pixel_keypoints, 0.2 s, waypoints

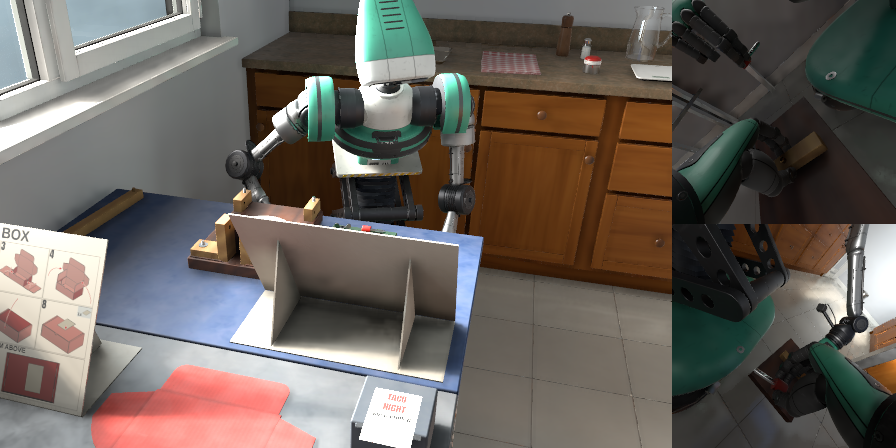R -7 223 2041, 0 88 47, 99 -7 13, 14, tips 15 33 124, 23 62 125, 6 62 125, -10 43 56, -22 42 51. L 148 364 2037, -9 91 42, 98 15 -13, 20, tips 16 -30 124, 24 -65 125, 6 -65 125, -10 -43 56, -22 -42 51. Base. Camera 1542, 0 -89 -46

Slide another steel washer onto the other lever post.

R497555500494603500500602500t502516495i499491497m500492496r500500500l500500500 L549620498548669499541667498t505463482i496524490m499516493r500501499l501501500 B500500500
